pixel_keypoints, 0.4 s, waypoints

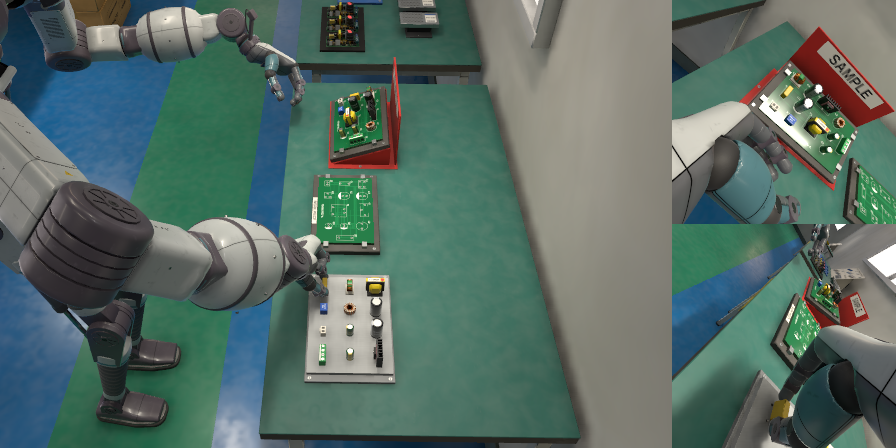R -29 124 1362, 40 61 69, 3 -76 65, 9, tips 21 37 153, 23 78 155, 8 54 87. L -132 -353 1733, 23 92 -30, -79 0 -61, 30, tips 21 -33 153, 30 -83 154, 6 -83 154. Base. Camera 1122, 1 -69 -73

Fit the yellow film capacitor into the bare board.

R463507498487565498488554494t501508498i501492498m500500494 L442253500443306499460309502t500501500i500500500m500500500 B500500500
